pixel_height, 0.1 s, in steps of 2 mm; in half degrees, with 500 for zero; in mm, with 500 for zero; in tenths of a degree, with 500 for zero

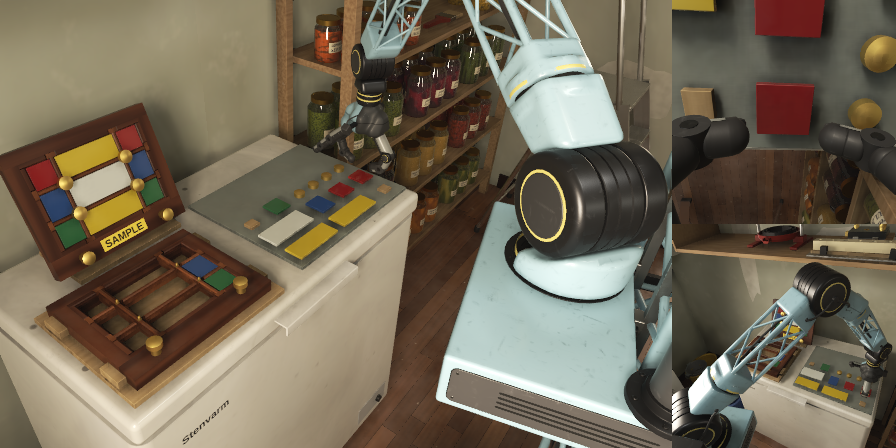R 95 743 1294, -2 100 1, -79 -3 61, 47, tips 0 -36 158, 30 125 157, 0 34 161, -30 124 157. Base. Camera 1649, 2 58 81, 100 -4 0

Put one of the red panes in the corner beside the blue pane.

R361165451500500500501t500500500i500501500m500500500r500500500 B500500500
